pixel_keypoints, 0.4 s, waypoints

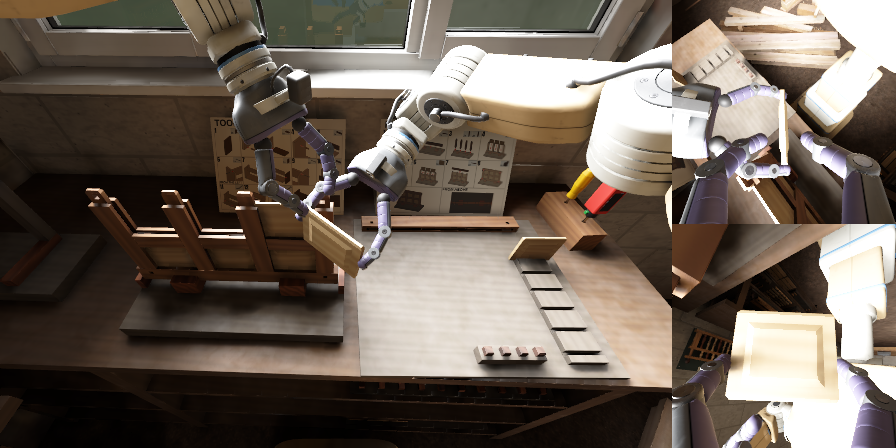R -4 18 431, -59 80 0, 76 56 -34, 108, tips 0 -63 146, 0 62 146. L -29 -39 384, 42 81 42, -64 59 -49, 35, tips 0 26 146, 0 -26 147. Base. Head 0 46. Camera 668, 0 -69 -72

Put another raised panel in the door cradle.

R544423500470487495527551506t500505501i500493501 L432327500462474497492439503t500500500i500500500 B500500500
